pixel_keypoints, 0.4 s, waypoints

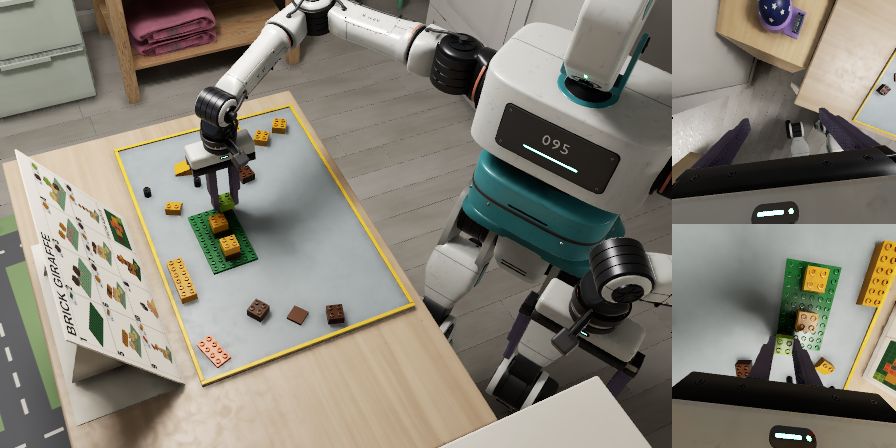R -234 -50 1504, -6 63 77, -90 31 -32, 31. L 314 217 1025, -6 63 77, -81 -48 33, 128. Base. Camera 1193, 6 -63 -77

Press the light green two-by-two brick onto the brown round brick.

R385403499402456501374469498 L743659499 B500500500
